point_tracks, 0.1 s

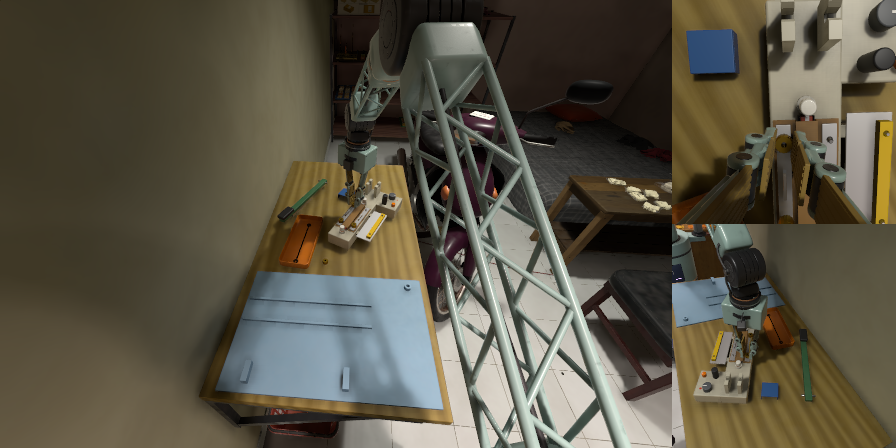R 75 -98 1092, 0 74 68, 77 43 -46, 19. Camera 760, 0 -74 -68
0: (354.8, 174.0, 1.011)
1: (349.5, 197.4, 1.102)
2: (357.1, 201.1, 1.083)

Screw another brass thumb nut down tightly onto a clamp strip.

0: (354.8, 174.4, 1.011)
1: (351.9, 198.3, 1.099)
2: (354.6, 200.9, 1.086)
